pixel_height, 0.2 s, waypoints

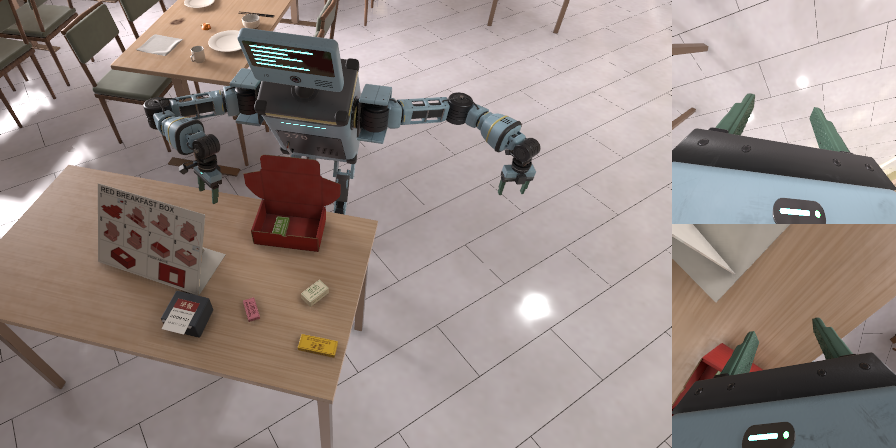R -474 1256 1239, -15 98 -12, -68 -1 73, 76. L 684 1332 1327, 1 100 0, 100 -1 6, 78. Base. Camera 1410, 0 76 66, 100 0 0

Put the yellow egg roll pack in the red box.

R208193154500500500500 L510190077500500500500 B484519459
